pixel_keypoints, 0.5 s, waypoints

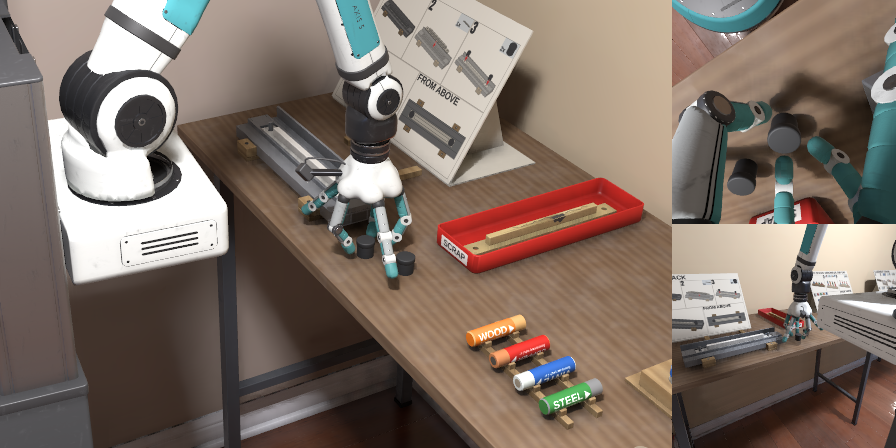R 47 24 1760, -2 86 51, 81 -28 51, 46, tips 0 -31 146, 111 -36 131, 18 25 147, -18 25 146, -112 -36 130. Camera 1812, 2 -86 -51

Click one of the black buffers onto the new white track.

R532427502513536503544519501t500503500i502499499m497496499r501498500l499500499
